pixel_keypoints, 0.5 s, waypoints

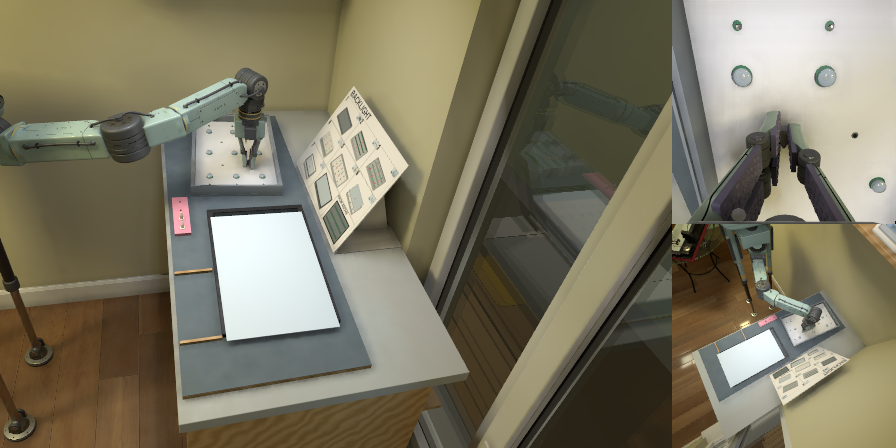R -260 -187 1562, -14 77 63, -97 2 -23, 7. Base. Camera 913, 13 -77 -63

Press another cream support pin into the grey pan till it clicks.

R412346492418400493405400492 B499501500
